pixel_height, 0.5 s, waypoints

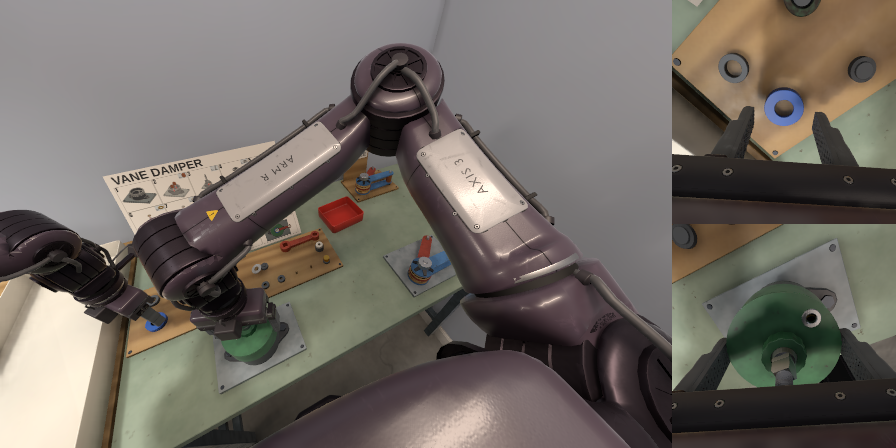R -177 478 160, 0 100 0, 99 0 13, 103. L -437 527 204, 1 100 0, 95 -1 -32, 57. Base. Camera 570, 0 72 69, 100 0 0

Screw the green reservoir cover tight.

R248328091500627500495 L146315044 B500500500
